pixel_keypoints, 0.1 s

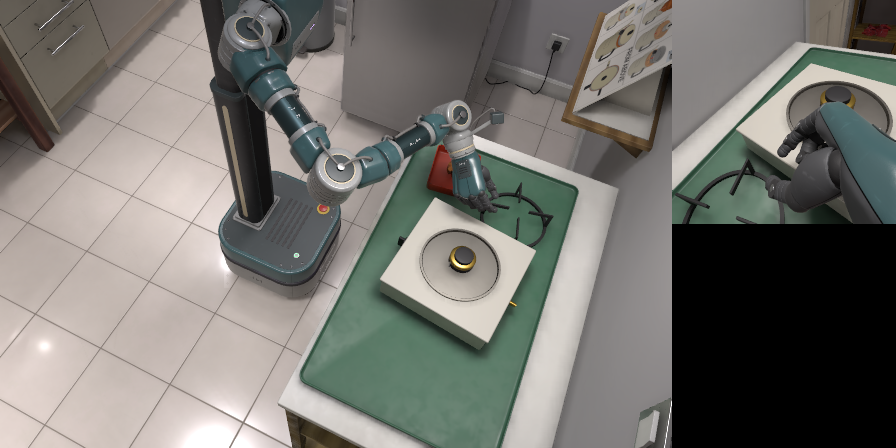R 366 -51 1303, 63 52 58, -22 83 -51, 13, tips 15 26 124, 16 64 125, 7 44 74, -10 40 65, -21 39 59. Base. Camera 1216, 3 -52 -85

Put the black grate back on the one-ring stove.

R636419536660452536658473534t500500501i499503501m500501500r500500500l500500500 B500500500
